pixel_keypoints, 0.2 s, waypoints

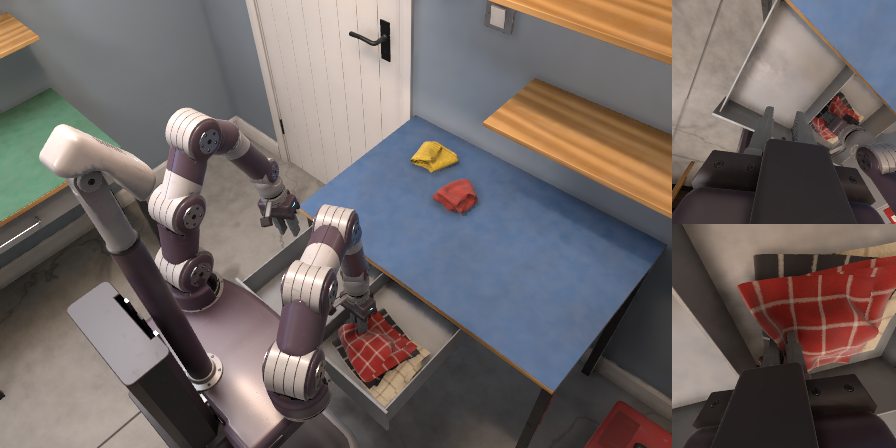R 68 288 1580, 9 77 64, 68 42 -60, 11. L -128 15 1544, 23 65 72, 91 11 -39, 30. Base. Camera 2066, -9 -64 -76

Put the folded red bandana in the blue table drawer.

R519607501515643505529658496 L439462500461508500445505500 B500500500
